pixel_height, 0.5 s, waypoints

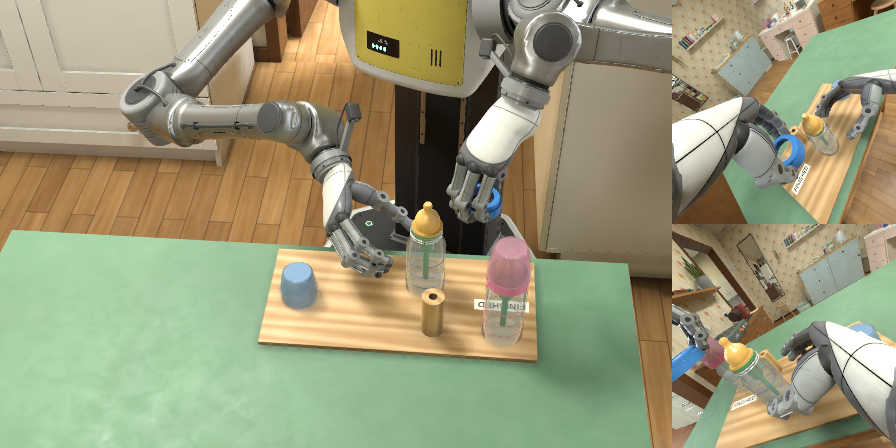R 44 1022 1015, 81 41 -43, -47 0 -88, 75, tips 11 5 134, 25 97 135, 6 96 135, -11 97 131. L 159 918 994, 0 100 0, 64 0 77, 49, tips 13 -18 134, 26 -83 136, 7 -85 136, -11 -77 132. Camera 1106, -3 70 72, 100 4 0

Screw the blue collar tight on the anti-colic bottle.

R395240084500500500501t500500500i500500500m500500500r500499500 L434186210499430499486t503463489i497522495m500515497r500501500
